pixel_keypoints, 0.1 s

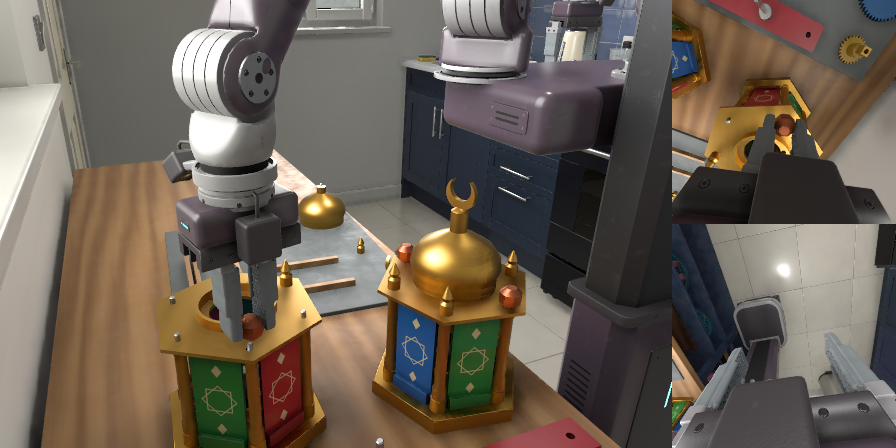R 506 -350 1177, 0 92 39, 92 -15 36, 94. L -83 88 510, 1 92 40, -81 24 -53, 23. Base. Camera 464, 0 -92 -39

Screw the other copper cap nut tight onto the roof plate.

R740169500 L400463509400645520419634496 B500500500
